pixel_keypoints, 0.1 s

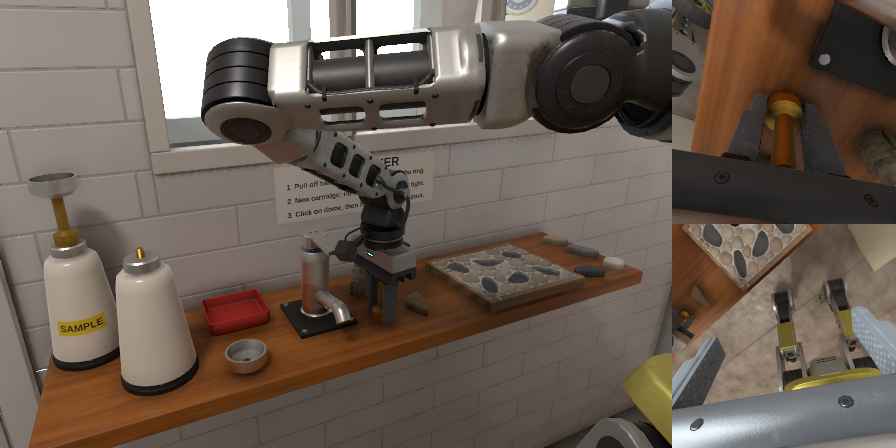R 379 -219 678, 2 94 34, 100 0 -5, 110. L 75 142 749, 2 94 34, -53 -28 80, 29. Base. Camera 406, -2 -94 -34

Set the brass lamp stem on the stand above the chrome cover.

R764150500 L545491481539592466548598498
